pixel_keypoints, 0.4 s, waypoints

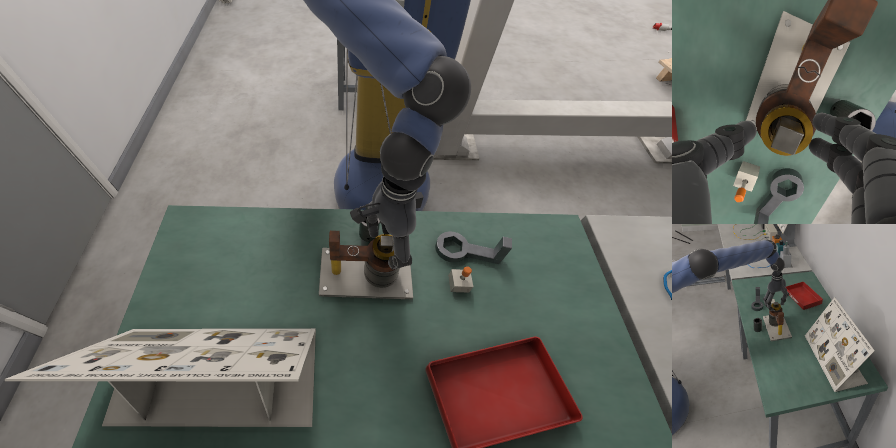R 110 44 731, 2 56 83, -27 -80 54, 60, tips 0 -42 177, 15 41 178, -15 40 178. Base. Camera 1634, -2 -56 -83

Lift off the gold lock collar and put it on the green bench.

R556480500547550504552509496t500505500i500495500m500495500 B500500500
